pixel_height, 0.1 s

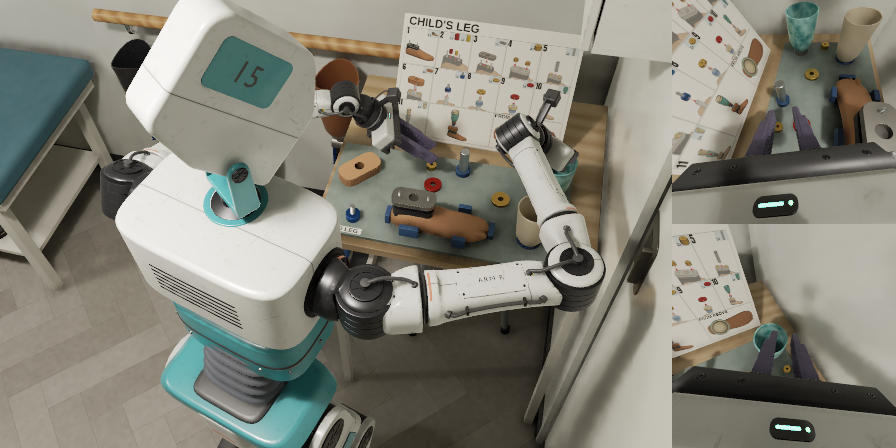R 398 1081 977, 55 70 45, 64 0 -77, 26. L 133 1188 1098, 72 69 1, 0 1 -100, 32. Base. Camera 1285, -6 80 60, 100 7 0

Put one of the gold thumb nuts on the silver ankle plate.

R564151205 L431152072500493493500 B500500500
